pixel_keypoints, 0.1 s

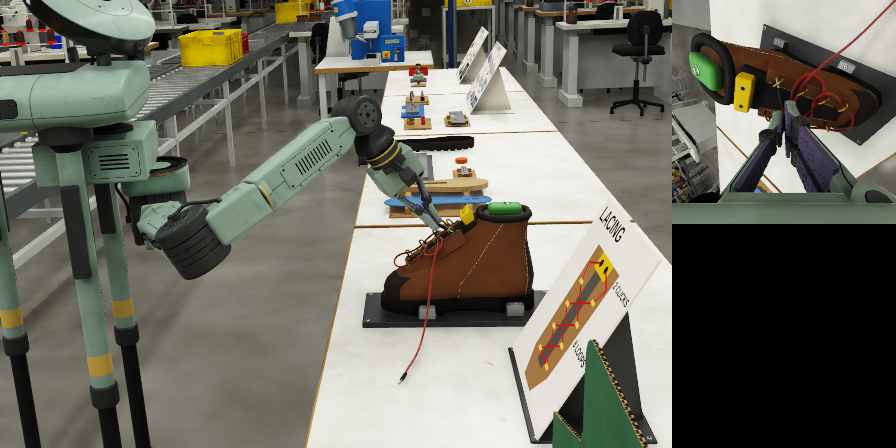R 176 -11 1588, 58 71 40, -77 64 -5, 1. Base. Camera 647, -5 -96 -29

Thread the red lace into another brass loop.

R560422500601488498594496499 B500500500
